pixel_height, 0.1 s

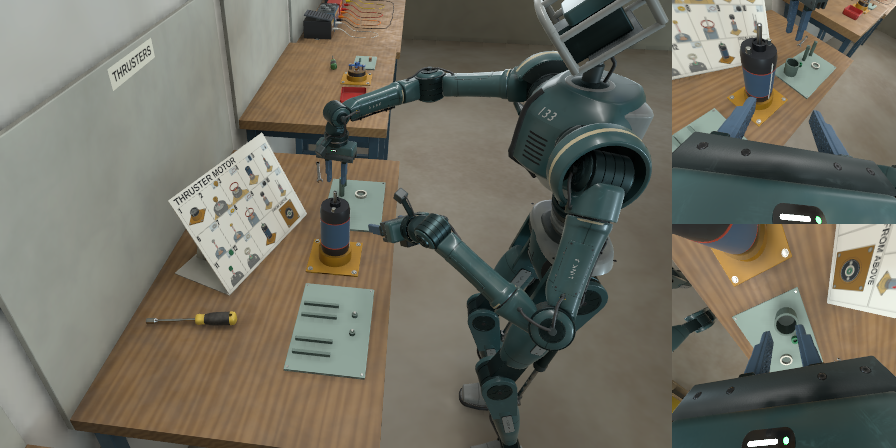R 3 816 1312, 0 100 -1, -95 0 31, 33. L 131 775 1030, -37 50 78, 90 1 43, 75. Base. Camera 990, 0 60 80, 100 0 0

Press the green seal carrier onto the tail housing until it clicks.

R337181140500509500500 L386223215 B500500500
